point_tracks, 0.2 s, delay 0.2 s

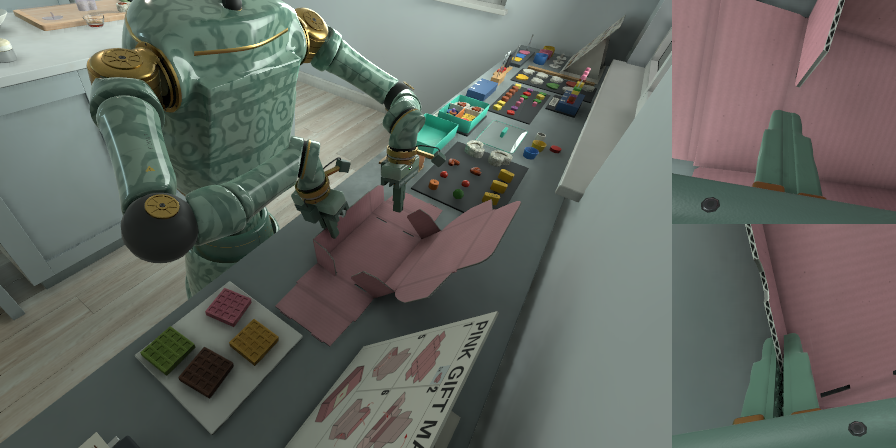R -9 17 816, 27 67 69, 80 25 -55, 3. L 155 -44 887, 3 87 50, -56 43 -71, 0. Base. Camera 1389, 8 -73 -67
0: (315.0, 192.3, 0.733)
1: (327.1, 229.3, 0.822)
2: (335.0, 231.9, 0.810)
10: (400.3, 159.3, 0.827)
11: (395.5, 207.0, 0.880)
12: (399.0, 203.9, 0.894)
base: (0.000, 0.000, 0.000)

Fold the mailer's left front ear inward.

0: (315.1, 193.7, 0.735)
1: (327.3, 230.4, 0.824)
2: (334.5, 232.8, 0.813)
10: (400.5, 144.2, 0.889)
11: (393.8, 188.6, 0.948)
12: (397.1, 185.7, 0.962)
